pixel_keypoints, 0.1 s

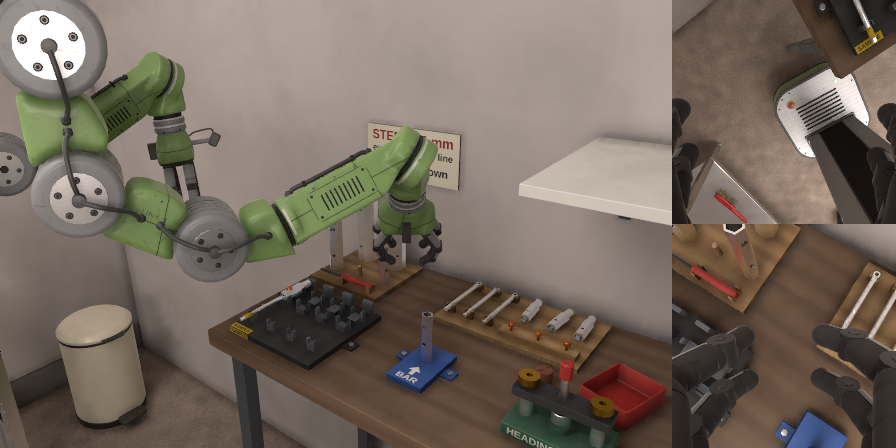R 130 48 1059, 10 58 81, 99 1 -13, 40, tips 18 -28 147, 18 28 147, -18 28 146, -18 -28 146. L -297 -37 1168, 13 94 32, 23 28 -93, 126, tips 18 74 147, 18 -74 147, -18 -74 147, -18 74 147. Base. Camera 603, -4 -93 -37

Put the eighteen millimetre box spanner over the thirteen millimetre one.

R562459551546518546576517548t500500500i500500500m500500500r500500500 L339384500351486500352458500
